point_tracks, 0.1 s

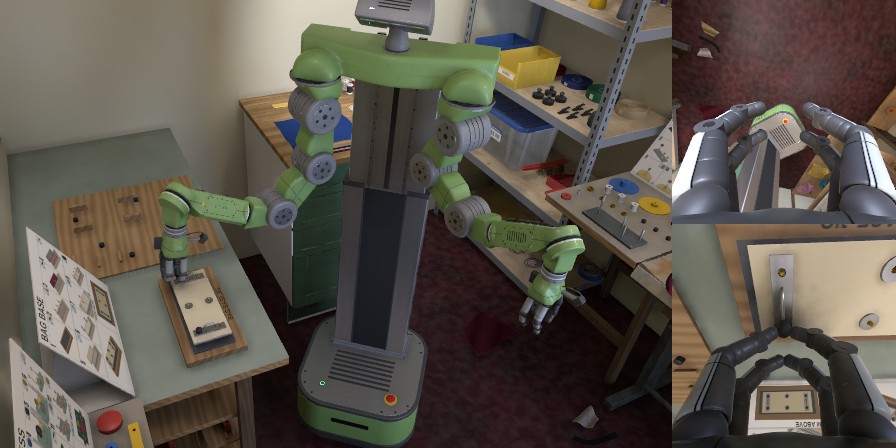R -460 146 1666, -20 83 53, 43 56 -71, 11, tips 18 -13 147, 18 14 146, -18 6 144, -18 -7 144. L 513 245 1520, -4 80 60, -72 39 -58, 40, tips 18 28 147, 18 -28 146, -18 -28 146, -18 28 146. Base. Camera 2031, 4 -80 -60
0: (173.2, 240.3, 1.603)
1: (169.4, 271.6, 1.677)
2: (172.0, 278.5, 1.655)
3: (0.018, -0.013, 0.147)
4: (0.018, 0.014, 0.146)
5: (-0.018, 0.006, 0.144)
6: (-0.018, -0.007, 0.144)
10: (547.9, 284.1, 1.448)
11: (529.7, 324.5, 1.503)
12: (541.9, 313.3, 1.537)
13: (0.018, 0.028, 0.147)
14: (0.018, -0.028, 0.146)
15: (-0.018, -0.028, 0.146)
16: (-0.018, 0.028, 0.146)
base: (0.000, 0.000, 0.000)

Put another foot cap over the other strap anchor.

0: (173.4, 241.6, 1.605)
1: (170.0, 274.0, 1.676)
2: (171.7, 278.4, 1.662)
3: (0.018, -0.006, 0.144)
4: (0.018, 0.003, 0.142)
5: (-0.018, 0.002, 0.143)
6: (-0.018, -0.003, 0.143)
10: (547.9, 284.0, 1.448)
11: (529.6, 324.5, 1.502)
12: (541.9, 313.2, 1.537)
